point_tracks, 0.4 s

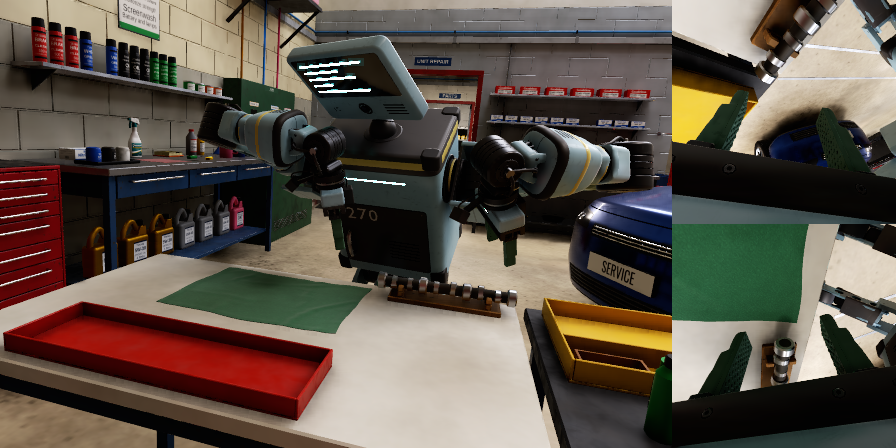R 6 29 1031, 14 92 37, -5 -37 93, 68. L 329 46 920, 26 74 62, -16 -60 78, 68. Base. Camera 354, 6 -98 -19
0: (329.8, 185.2, 0.987)
1: (338.8, 244.0, 0.990)
2: (336.8, 228.6, 1.072)
10: (497.5, 199.8, 0.845)
11: (490.4, 232.7, 0.954)
12: (509.8, 260.7, 0.886)
base: (0.000, 0.000, 0.000)

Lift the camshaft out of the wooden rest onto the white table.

0: (359.1, 202.3, 0.985)
1: (366.9, 261.2, 0.990)
2: (372.8, 242.9, 1.068)
10: (525.8, 217.3, 0.888)
11: (511.1, 257.2, 0.984)
12: (516.0, 281.0, 0.909)
